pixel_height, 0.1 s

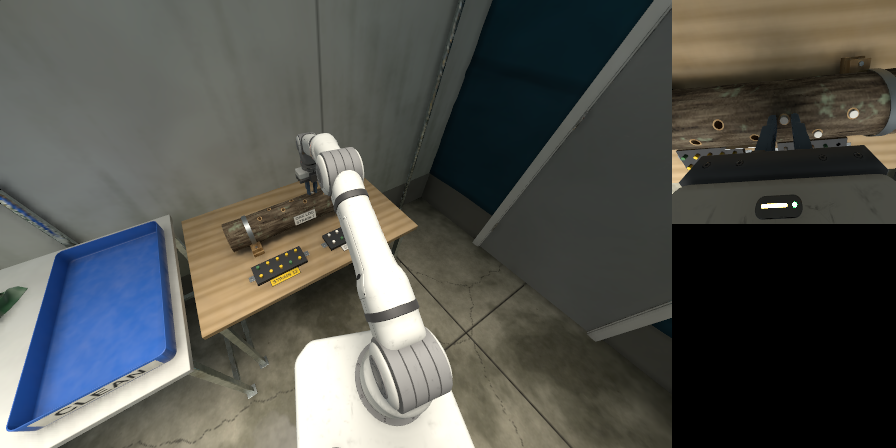R -106 638 767, 0 100 0, 86 0 50, 20. Camera 793, 0 75 67, 100 0 0

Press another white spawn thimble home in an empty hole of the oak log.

R311188165501500500480
